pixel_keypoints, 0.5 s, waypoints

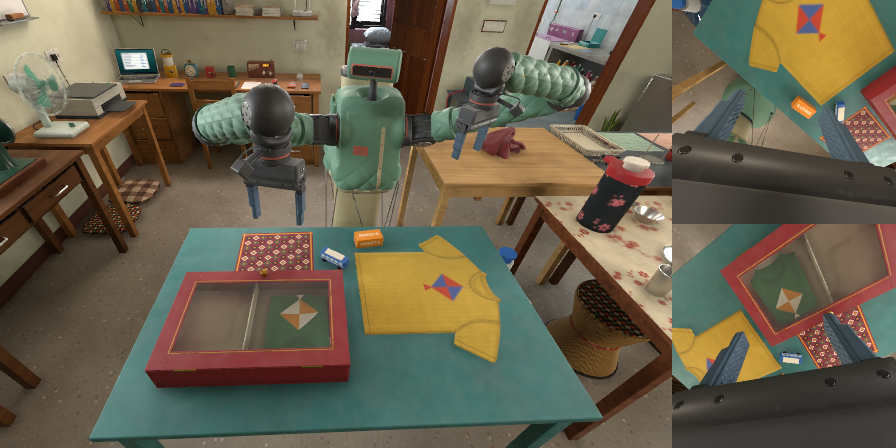R -120 -18 656, -2 85 53, -97 -15 19, 86. L 362 -204 873, -3 77 63, -81 35 -46, 85. Base. Camera 813, 3 -78 -63

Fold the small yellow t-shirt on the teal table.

R467430561487514549449495569 L655362496624426514655422480 B500500500
